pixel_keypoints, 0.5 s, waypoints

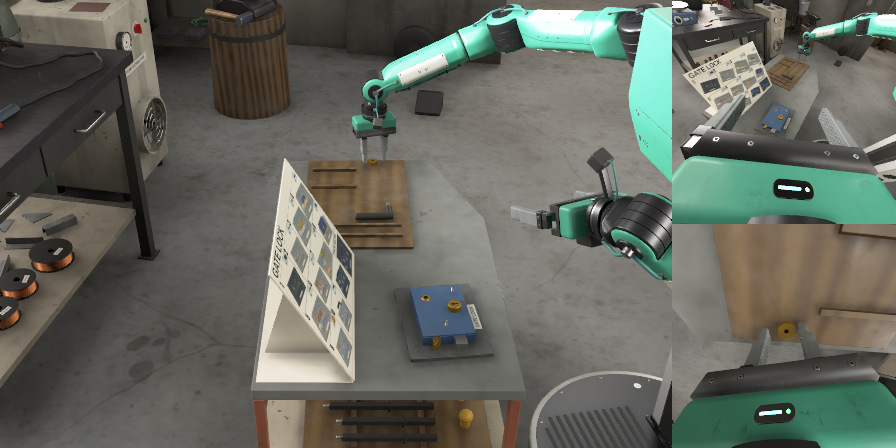R 105 -186 2280, 2 84 54, -97 15 -19, 42. L 336 -29 1297, -39 -16 91, 91 -20 36, 110. Base. Camera 1152, -1 -83 -56

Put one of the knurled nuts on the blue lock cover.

R536346503546402503525406503 L763488500 B500500500
